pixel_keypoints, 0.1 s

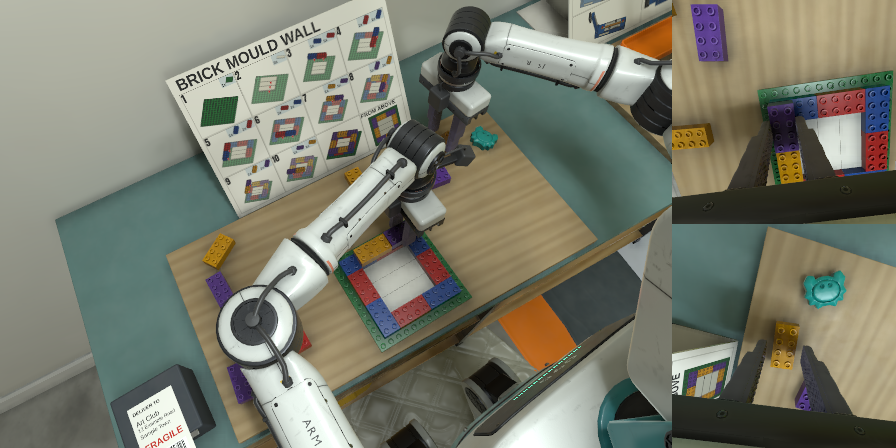R 216 -178 926, 7 43 90, 57 72 -39, 45. L 121 11 832, 6 42 90, 50 77 -40, 30. Base. Camera 834, -6 -42 -90

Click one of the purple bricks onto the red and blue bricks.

R614309500 L570463507568515514562502499 B500500500
